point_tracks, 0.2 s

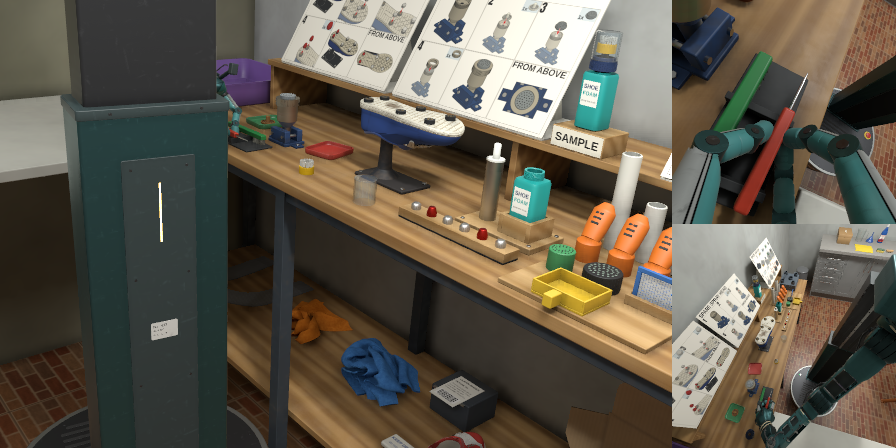R -261 -218 1752, 43 90 -11, -77 30 -57, 6, tips 0 -20 154, 7 4 149, -6 3 149. Base. Camera 504, 6 -92 -38
0: (204.7, 87.2, 1.765)
1: (230.0, 130.2, 1.759)
2: (220.6, 132.7, 1.744)
3: (0.000, -0.020, 0.154)
4: (0.007, 0.004, 0.149)
5: (-0.006, 0.003, 0.149)
base: (0.000, 0.000, 0.000)

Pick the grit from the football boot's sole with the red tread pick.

0: (204.6, 87.0, 1.765)
1: (229.6, 130.1, 1.759)
2: (220.8, 132.4, 1.745)
3: (0.000, 0.006, 0.140)
4: (-0.010, -0.006, 0.136)
5: (0.011, -0.007, 0.136)
